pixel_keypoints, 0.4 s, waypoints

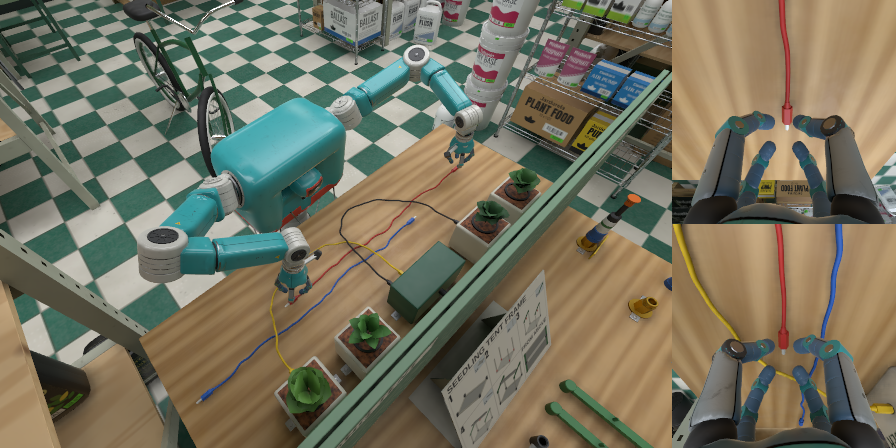R -127 198 988, -9 68 73, -5 73 -68, 33, tips 0 -23 123, 23 0 123, 0 23 123, -23 0 123. L 477 -248 1295, 15 51 85, -99 3 16, 32, tips 0 23 123, 23 0 123, 0 -23 123, -23 0 123. Base. Camera 1791, -3 -59 -80

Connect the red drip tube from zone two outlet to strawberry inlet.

R458566515458591510457610517t500500500i500500500m500500500r500500500 L624376511610410511627408510t500500500i501500500m500500500r499500500 B500500500
